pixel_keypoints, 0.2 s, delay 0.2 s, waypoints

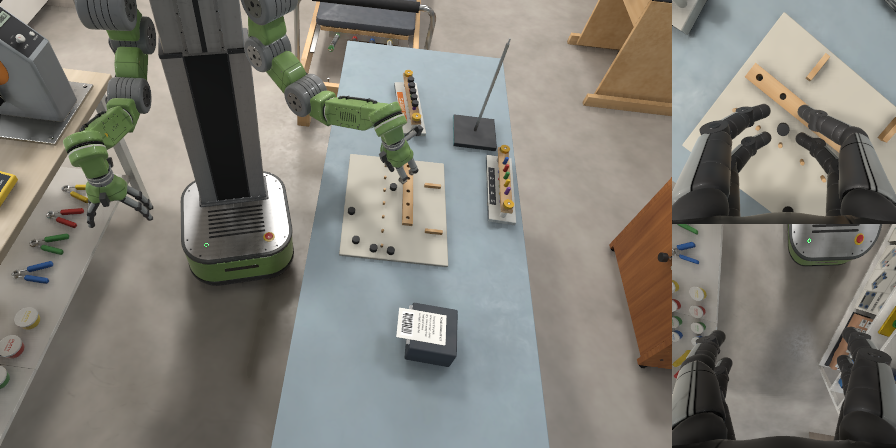R -579 -25 1310, -5 58 82, 98 -13 15, 126, tips 18 -74 147, 18 74 147, -18 74 147, -18 -74 147. L 191 -157 1421, 25 40 88, 53 71 -47, 30, tips 18 22 147, 18 -23 147, -18 -23 147, -18 23 147. Base. Camera 1143, 5 -58 -82

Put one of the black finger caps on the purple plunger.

R271442500i500500500m500500500r500500500 L558388503568428504560414502i500500500m500500500r500500500 B499500500
